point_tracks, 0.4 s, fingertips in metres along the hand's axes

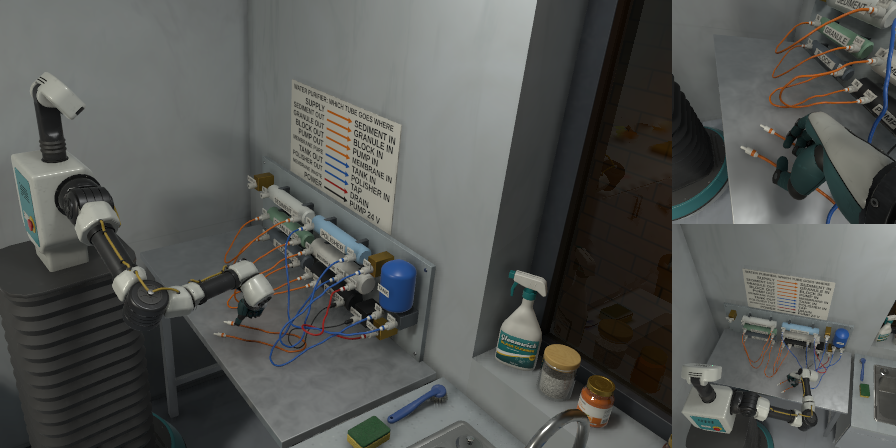R -295 293 1828, -42 81 42, 12 -40 91, 5, tips 17 32 106, 18 62 108, 7 43 74, -10 40 66, -21 39 59. Base. Camera 1970, 5 -90 -44
0: (251.8, 289.5, 1.778)
1: (236.4, 322.1, 1.816)
2: (238.7, 317.5, 1.839)
3 thumb: (0.017, 0.032, 0.106)
4 index: (0.018, 0.062, 0.108)
5 middle: (0.007, 0.043, 0.074)
6 ring: (-0.010, 0.040, 0.066)
7 little: (-0.021, 0.039, 0.059)
base: (0.000, 0.000, 0.000)

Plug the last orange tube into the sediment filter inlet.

0: (253.1, 297.0, 1.785)
1: (236.3, 327.2, 1.830)
2: (239.1, 322.3, 1.852)
3 thumb: (0.018, 0.032, 0.106)
4 index: (0.017, 0.062, 0.108)
